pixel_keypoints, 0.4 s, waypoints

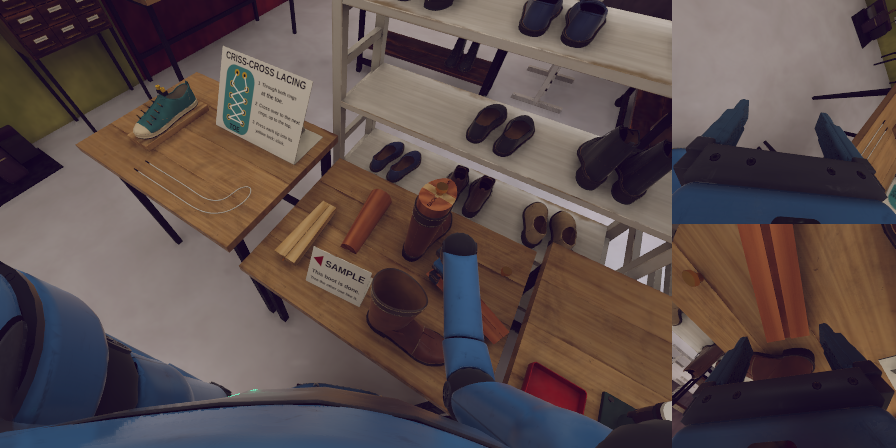R 338 138 926, 21 36 91, -80 59 -5, 94. L -614 221 674, -53 26 81, -14 -96 22, 94. Base. Head 8 56. Camera 967, 0 -55 -83

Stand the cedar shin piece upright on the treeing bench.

R611562585621557575592591576 L210647499
